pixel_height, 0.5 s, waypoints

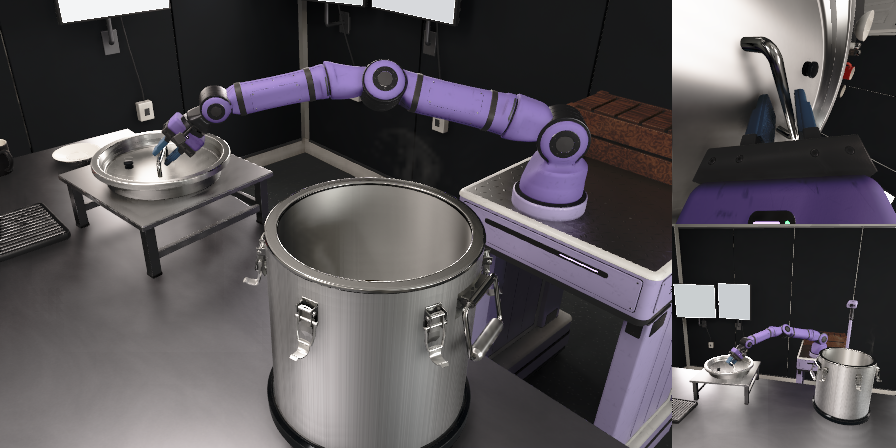R -434 645 1465, -74 66 -9, -66 -75 -6, 27. Camera 850, 0 50 87, 100 0 0

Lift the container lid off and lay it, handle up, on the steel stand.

R168148219500500500505
